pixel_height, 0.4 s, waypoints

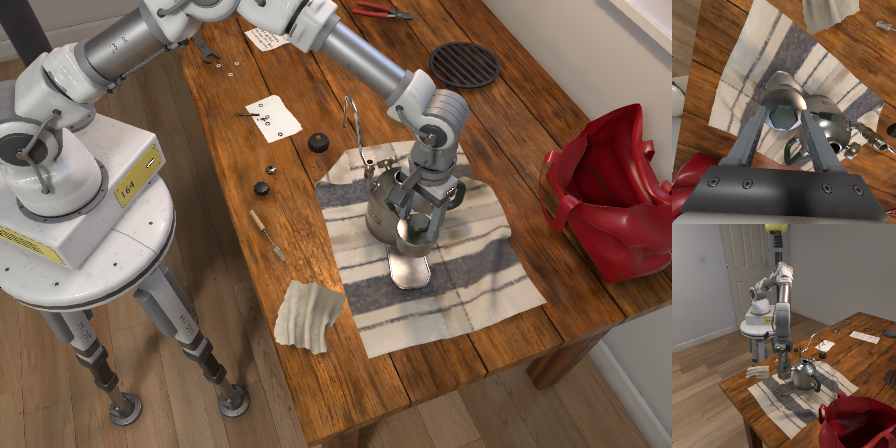R 140 768 539, 0 100 0, -69 0 72, 50. Camera 932, 0 82 57, 100 0 0

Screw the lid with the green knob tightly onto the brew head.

R418222165500435500486
